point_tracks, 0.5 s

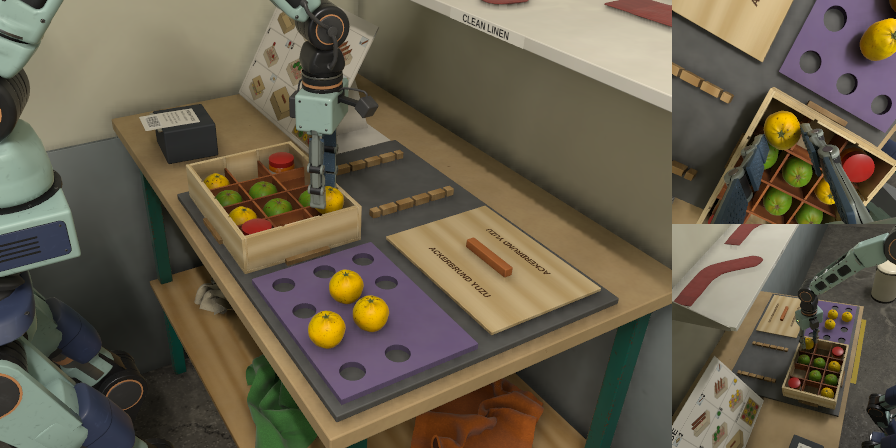R -21 -61 1204, 0 84 54, -29 52 -80, 47. Base. Camera 700, 0 -84 -54
0: (321.8, 121.6, 1.139)
1: (328.4, 177.5, 1.231)
2: (316.4, 196.4, 1.177)
base: (0.000, 0.000, 0.000)

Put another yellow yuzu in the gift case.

0: (322.3, 136.3, 1.153)
1: (330.0, 188.4, 1.251)
2: (315.5, 212.0, 1.185)
